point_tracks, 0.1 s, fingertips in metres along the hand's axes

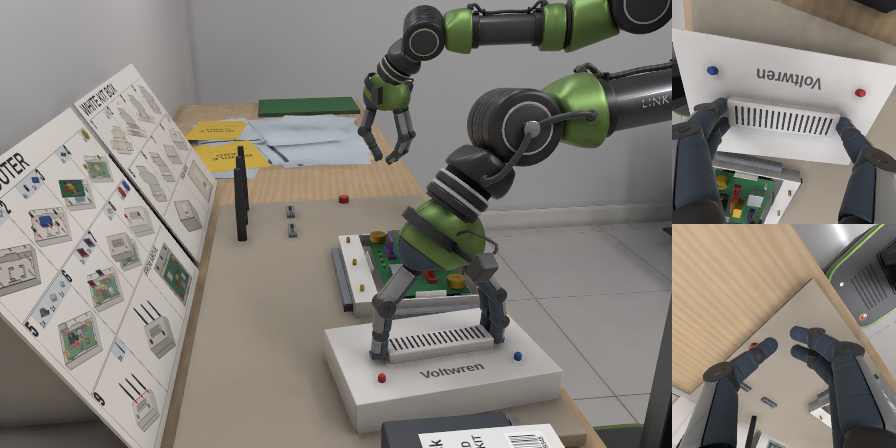R 94 -134 1192, 2 93 37, 85 18 -49, 13, tips 0 -16 145, 12 15 146, -12 14 146. L 109 120 675, 2 93 37, -96 12 -26, 116, tips 0 67 145, 12 -66 147, -12 -67 146. Base. Camera 435, -1 -93 -38
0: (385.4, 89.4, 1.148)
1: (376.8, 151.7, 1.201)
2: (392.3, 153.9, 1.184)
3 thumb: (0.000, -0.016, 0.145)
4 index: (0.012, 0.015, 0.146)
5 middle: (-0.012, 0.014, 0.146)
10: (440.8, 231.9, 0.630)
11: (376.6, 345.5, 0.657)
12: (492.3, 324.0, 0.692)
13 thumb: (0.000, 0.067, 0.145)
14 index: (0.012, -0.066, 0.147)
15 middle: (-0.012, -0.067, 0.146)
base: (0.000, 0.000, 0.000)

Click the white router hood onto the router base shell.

0: (385.4, 89.5, 1.148)
1: (376.8, 151.8, 1.201)
2: (392.4, 154.0, 1.184)
10: (440.9, 231.2, 0.630)
11: (384.1, 343.5, 0.659)
12: (485.6, 324.5, 0.690)
13 thumb: (0.000, 0.040, 0.148)
14 index: (0.012, -0.046, 0.150)
15 middle: (-0.012, -0.046, 0.150)
